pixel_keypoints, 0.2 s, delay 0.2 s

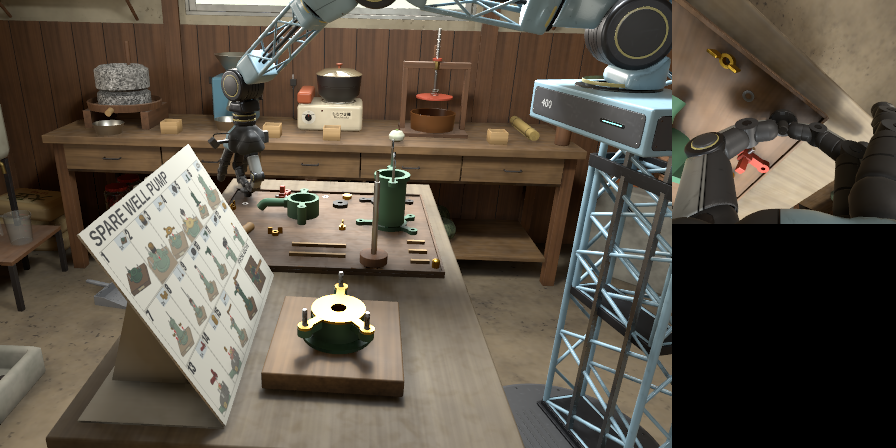R -240 -98 1511, -1 93 37, -54 -32 78, 10, tips 0 -19 157, 30 115 164, 0 14 158, -30 115 165. Base. Camera 1392, 2 -93 -37

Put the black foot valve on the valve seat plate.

R408366493413432496409430491t500506498i500487509m500492497r500487509 B500500500
